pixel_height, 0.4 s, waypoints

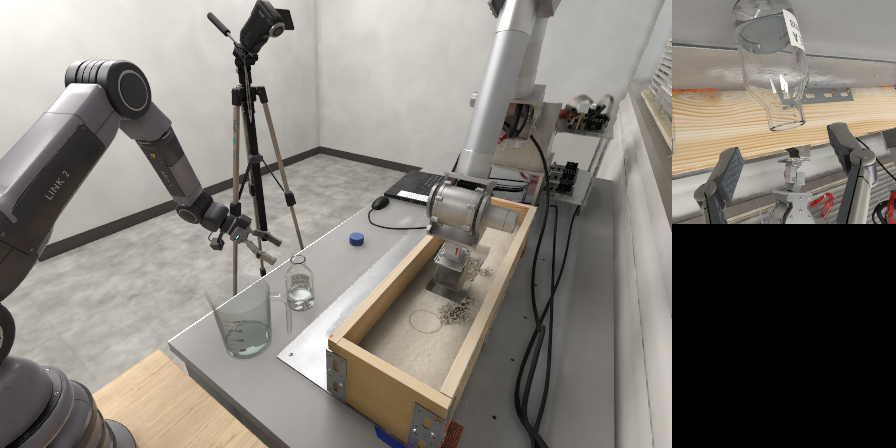R -144 431 646, 82 58 -1, 2 0 100, 65. Camera 593, 0 49 87, 100 0 0

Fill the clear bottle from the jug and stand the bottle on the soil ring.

R286257142500499500493
